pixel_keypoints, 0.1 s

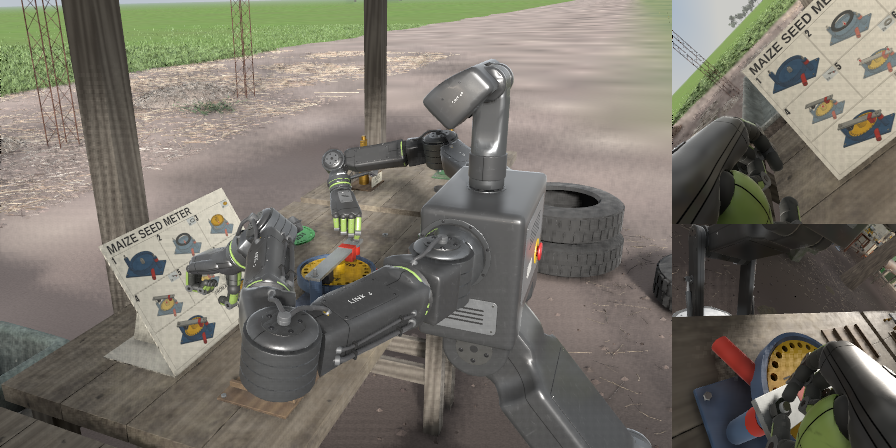R 45 45 1639, 4 96 27, 23 25 -94, 5, tips 17 32 106, 18 60 107, 7 44 70, -9 40 62, -21 39 56. L -226 140 1110, -22 88 43, 84 40 -38, 15, tips 17 -26 106, 17 -69 108, 6 -43 74, -10 -40 66, -22 -39 60. Base. Camera 714, -2 -94 -35

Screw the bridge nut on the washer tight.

R514459500516523498516524503t501511496i502490496m500500497r500500498l500500499 L385528500384620499367605501t500500500i500500500m500500500r500499499l500500500 B500500500
